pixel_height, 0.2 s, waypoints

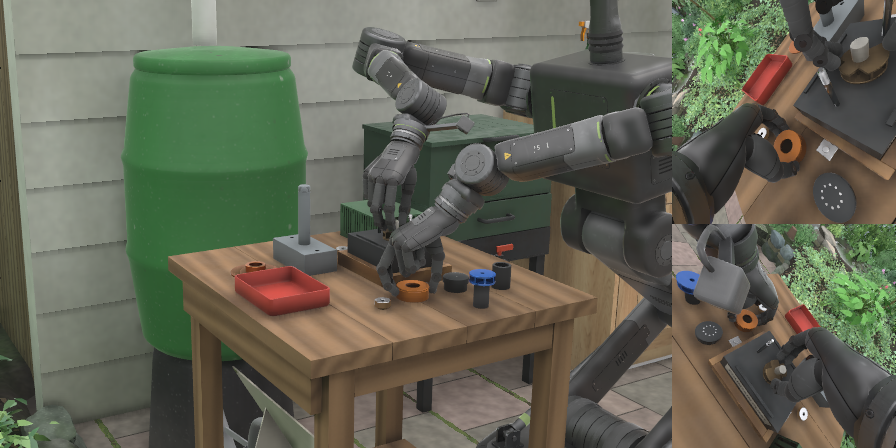R 107 426 1608, 0 100 1, -58 0 -82, 31, tips 15 24 124, 23 70 125, 6 69 125, -10 40 66, -21 39 60. L 128 498 1470, 0 100 0, 100 0 9, 47, tips 15 -14 124, 24 -76 125, 6 -76 125, -10 -42 56, -22 -42 51. Base. Camera 519, 0 26 97, 100 -1 0

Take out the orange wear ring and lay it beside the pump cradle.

R394220093500500500490t500505500i501496500m500496500r500500500l500500500 L411285021500500500499t500501500i500499500m500499500r500501500l500500500 B500500500
